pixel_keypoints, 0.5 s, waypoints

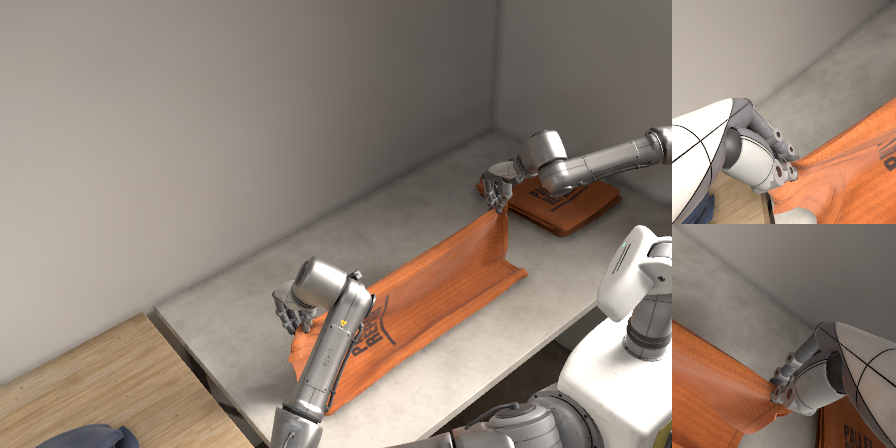R 401 -44 1682, 7 79 61, -62 -44 65, 0, tips 17 42 135, 26 55 136, 4 53 135, -11 52 131. L -71 209 1407, 7 79 61, 62 45 -65, 0, tips 17 -40 135, 26 -54 136, 7 -56 136, -11 -51 132. Base. Camera 1195, -8 -80 -60

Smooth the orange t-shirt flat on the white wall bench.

R679393459678460460672455461t505541478i493475487m501488493r500501500 L471572450479642452474634453t506458477i491525487m499514493r500500500 B500500500
